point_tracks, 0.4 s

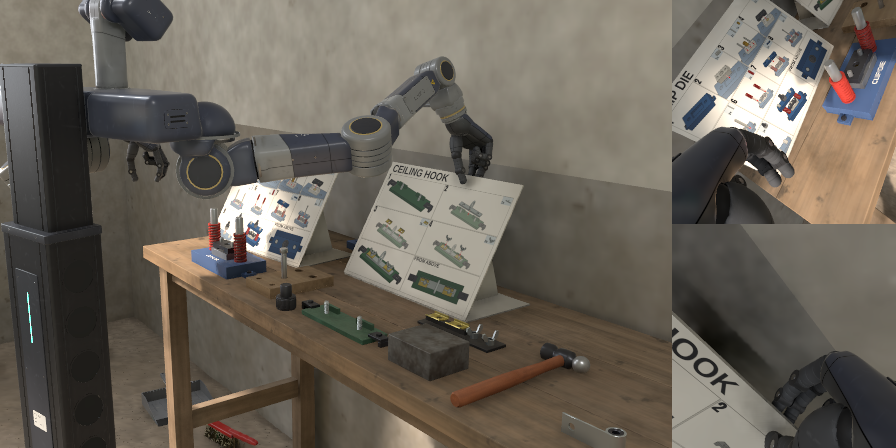R 289 -100 1642, -2 99 -11, 81 8 59, 10, tips 15 35 125, 24 60 125, 6 59 125, -10 40 67, -21 39 60. L -517 -130 2042, 0 97 22, -100 0 0, 46, tips 15 -16 124, 24 -77 125, 6 -77 125, -10 -40 66, -21 -39 60. Base. Camera 526, 0 -98 -22
0: (466.3, 123.9, 1.655)
1: (461.5, 176.7, 1.633)
2: (471.2, 178.2, 1.651)
3: (0.015, 0.035, 0.125)
4: (0.024, 0.060, 0.125)
5: (0.006, 0.059, 0.125)
6: (-0.010, 0.040, 0.067)
7: (-0.021, 0.039, 0.060)
10: (143.4, 131.6, 2.016)
11: (133.7, 175.6, 2.042)
12: (157.9, 175.6, 2.043)
13: (0.015, -0.016, 0.124)
14: (0.024, -0.077, 0.125)
15: (0.006, -0.077, 0.125)
16: (-0.010, -0.040, 0.066)
17: (-0.021, -0.039, 0.060)
base: (0.000, 0.000, 0.000)

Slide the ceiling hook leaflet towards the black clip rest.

0: (466.3, 123.9, 1.655)
1: (463.2, 176.9, 1.636)
2: (469.6, 177.9, 1.648)
3: (0.015, 0.043, 0.125)
4: (0.024, 0.054, 0.125)
5: (0.006, 0.056, 0.125)
10: (143.4, 131.6, 2.016)
11: (133.7, 175.5, 2.042)
12: (158.0, 175.6, 2.042)
16: (-0.010, -0.040, 0.065)
